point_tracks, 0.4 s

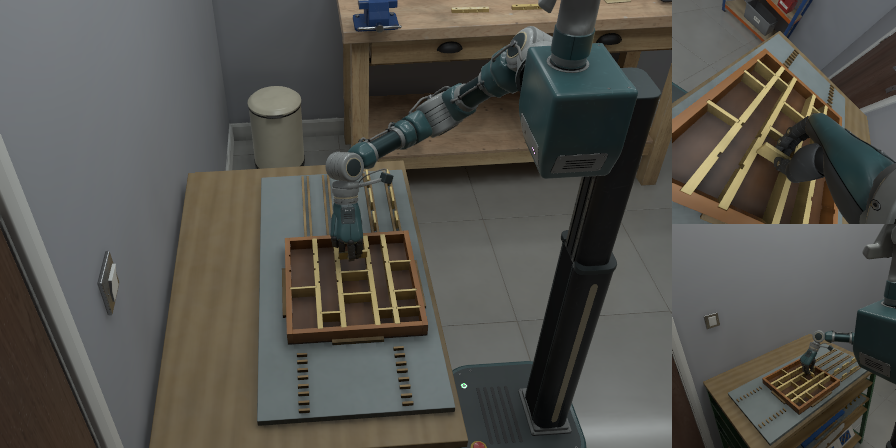R 43 70 1812, 0 68 74, 7 73 -68, 1, tips 16 39 124, 24 55 125, 7 55 125, -10 43 56, -22 42 51. Base. Camera 2147, -2 -75 -66
0: (352.9, 218.4, 1.723)
1: (351.7, 248.0, 1.819)
2: (352.4, 254.4, 1.805)
3: (0.016, 0.039, 0.124)
4: (0.024, 0.055, 0.125)
5: (0.007, 0.055, 0.125)
6: (-0.010, 0.043, 0.056)
7: (-0.022, 0.042, 0.051)
base: (0.000, 0.000, 0.000)

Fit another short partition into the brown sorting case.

0: (352.6, 212.1, 1.745)
1: (351.6, 247.4, 1.827)
2: (352.3, 252.6, 1.812)
3: (0.018, 0.056, 0.117)
4: (0.022, 0.047, 0.123)
5: (0.006, 0.046, 0.121)
7: (-0.021, 0.041, 0.051)
